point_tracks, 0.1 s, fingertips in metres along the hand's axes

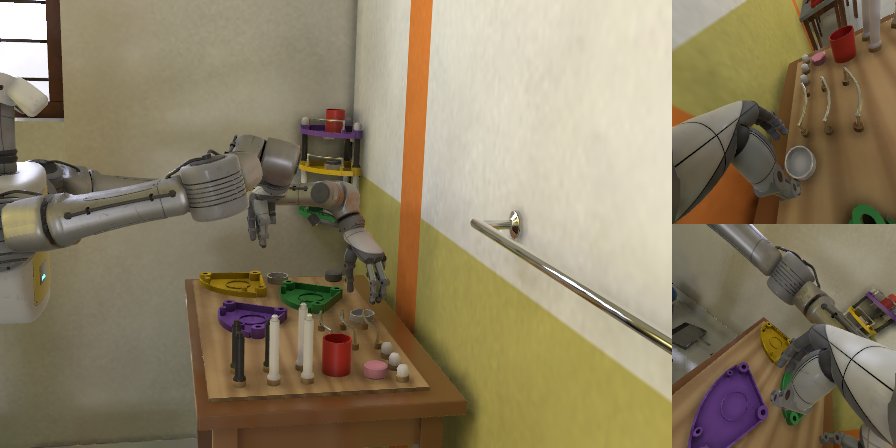R -172 31 1918, -5 96 28, -30 -28 91, 36, tips 14 25 134, 25 77 135, 7 76 135, -11 44 71. L 60 159 1980, -5 98 22, -65 -19 73, 75, tips 11 -6 134, 26 -97 135, 7 -97 135, -11 -43 71. Base. Camera 663, 3 -98 -22
0: (260.1, 185.1, 1.885)
1: (261.4, 240.4, 1.893)
2: (256.0, 233.1, 1.943)
3 thumb: (0.014, 0.025, 0.134)
4 index: (0.025, 0.077, 0.135)
5 middle: (0.007, 0.076, 0.135)
6 ring: (-0.011, 0.044, 0.071)
10: (363.6, 241.3, 1.954)
11: (347.3, 286.2, 2.015)
12: (374.8, 296.4, 1.946)
13 thumb: (0.011, -0.006, 0.134)
14 index: (0.026, -0.097, 0.135)
15 middle: (0.007, -0.097, 0.135)
16 ring: (-0.011, -0.043, 0.071)
base: (0.000, 0.000, 0.000)

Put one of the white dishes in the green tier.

0: (280.5, 180.1, 1.834)
1: (280.0, 236.6, 1.848)
2: (276.8, 228.0, 1.899)
3 thumb: (0.015, 0.025, 0.134)
4 index: (0.026, 0.077, 0.135)
10: (364.3, 246.8, 1.955)
11: (348.4, 291.7, 2.016)
12: (376.5, 301.8, 1.947)
14 index: (0.026, -0.096, 0.135)
15 middle: (0.007, -0.096, 0.135)
16 ring: (-0.011, -0.043, 0.070)
